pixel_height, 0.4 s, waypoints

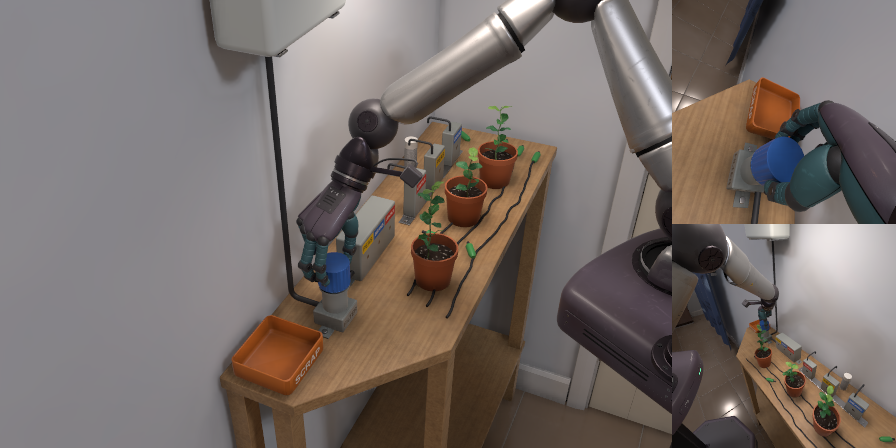R -30 739 894, 1 100 1, -70 1 -71, 44, tips 14 17 124, 24 75 125, 6 77 125, -10 43 56, -22 42 51. Camera 851, -2 59 81, 100 4 0

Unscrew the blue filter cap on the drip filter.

R333266112499442500485t500507499i500497500m500497500r500500500l501499500
